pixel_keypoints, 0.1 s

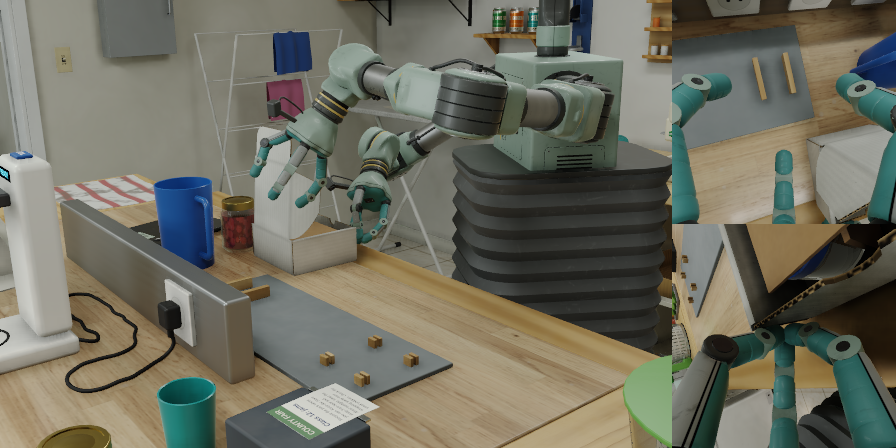R 51 24 1567, -19 82 -55, 45 57 69, 0, tips 0 -7 146, 7 4 147, -6 4 147. L -101 -63 1332, -55 82 16, -71 -56 41, 92, tips 0 54 146, 47 -27 146, -47 -27 147. Base. Camera 508, -3 -96 -28

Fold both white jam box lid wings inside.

R533448497521513497526522496t500503499i495498497m504497497 L479358500419418501465472499t500501500i499500500m500500500 B500500500
